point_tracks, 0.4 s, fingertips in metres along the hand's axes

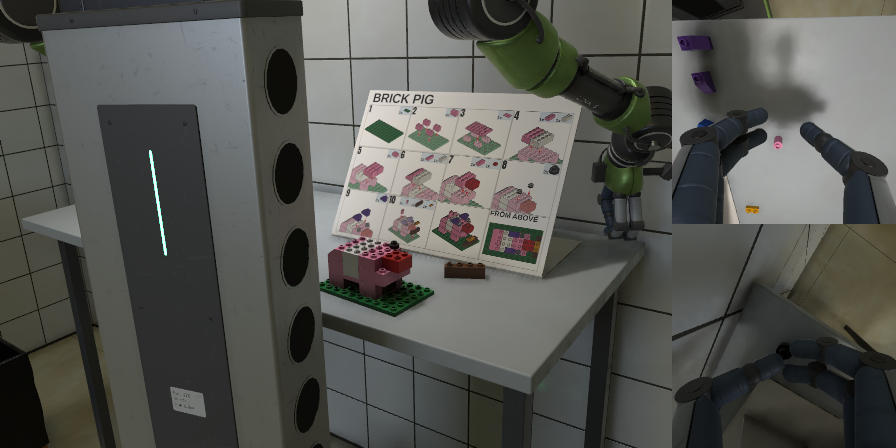R 478 18 1059, 8 90 43, -2 44 -90, 2, tips 0 -9 129, 12 14 131, -12 5 129. L -208 -43 1145, 5 95 31, -71 -19 68, 32, tips 0 25 146, 12 -24 147, -12 -24 147. Base. Camera 1138, -6 -95 -31
0: (621.0, 167.9, 1.007)
1: (610.5, 230.4, 1.068)
2: (615.3, 236.1, 1.049)
3 thumb: (0.000, -0.009, 0.129)
4 index: (0.012, 0.014, 0.131)
5 middle: (-0.012, 0.005, 0.129)
10: (216.0, 135.5, 1.108)
11: (215.2, 197.5, 1.163)
12: (231.4, 201.9, 1.127)
13 thumb: (0.000, 0.025, 0.146)
14 index: (0.012, -0.024, 0.147)
15 middle: (-0.012, -0.024, 0.147)
base: (0.000, 0.000, 0.000)

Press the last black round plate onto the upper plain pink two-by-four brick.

0: (614.3, 185.8, 0.911)
1: (593.9, 253.4, 0.974)
2: (596.9, 259.6, 0.956)
3 thumb: (0.000, -0.003, 0.126)
4 index: (0.012, 0.006, 0.127)
5 middle: (-0.012, 0.003, 0.128)
10: (215.9, 135.5, 1.107)
11: (215.1, 197.5, 1.162)
12: (231.3, 201.9, 1.127)
